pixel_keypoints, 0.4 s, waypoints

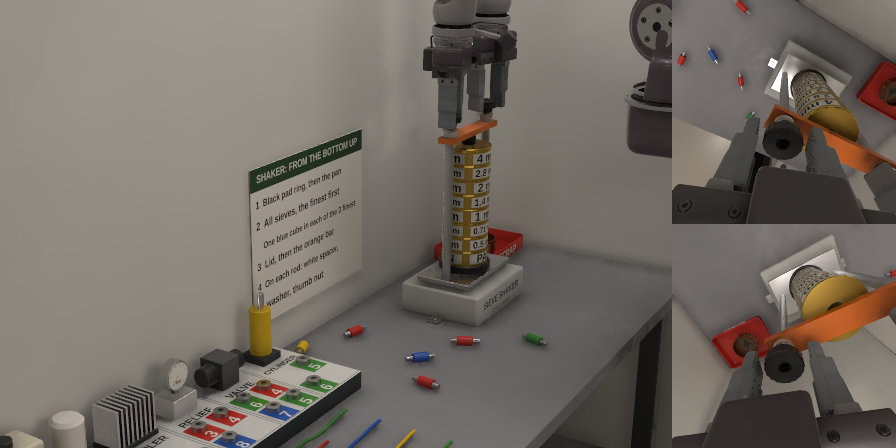R 265 -215 1969, 0 95 31, -75 21 -63, 47. L 190 -178 1863, 0 95 32, 28 -30 91, 47. Base. Camera 776, -1 -95 -32

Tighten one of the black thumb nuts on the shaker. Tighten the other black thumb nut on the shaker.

R651216500657314499640321503 L615232500614334496611344504 B500500500
